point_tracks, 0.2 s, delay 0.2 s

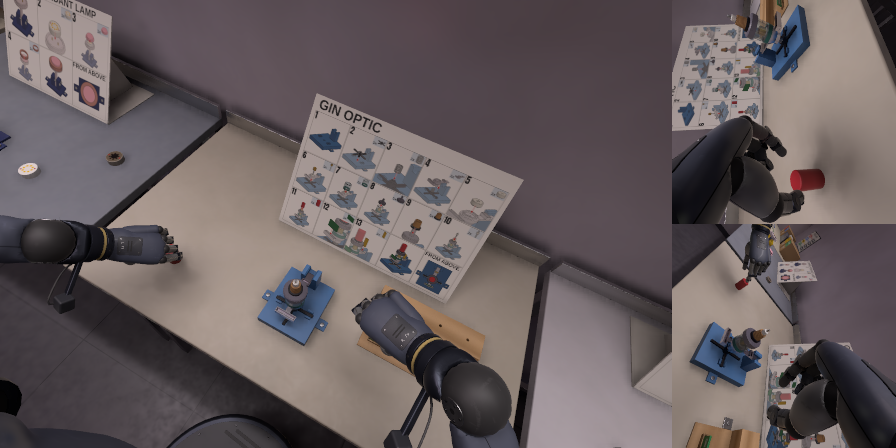R 62 167 578, -4 18 98, -72 -69 10, 13, tips 15 27 125, 15 67 125, 6 43 74, -10 40 66, -22 39 59. L -381 67 747, -11 10 99, -99 -4 -10, 29, tips 15 -17 124, 15 -77 125, 7 -44 74, -10 -40 66, -22 -40 59. Camera 1647, 12 -56 -82
0: (384.2, 330.5, 0.460)
1: (378.7, 328.1, 0.577)
2: (364.3, 314.0, 0.580)
3: (0.015, 0.027, 0.125)
4: (0.015, 0.067, 0.125)
5: (0.006, 0.043, 0.074)
6: (-0.010, 0.040, 0.066)
7: (-0.022, 0.039, 0.059)
10: (136.0, 252.4, 0.628)
11: (150.1, 253.0, 0.744)
12: (173.4, 253.6, 0.749)
13: (0.015, -0.017, 0.124)
14: (0.015, -0.077, 0.125)
15: (0.007, -0.044, 0.074)
16: (-0.010, -0.040, 0.066)
17: (-0.022, -0.040, 0.059)

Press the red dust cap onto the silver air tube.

0: (442.4, 372.3, 0.478)
1: (414.1, 357.8, 0.595)
2: (401.0, 344.6, 0.593)
10: (138.1, 254.7, 0.630)
11: (150.8, 253.7, 0.746)
12: (174.3, 254.1, 0.752)
15: (0.007, -0.044, 0.075)
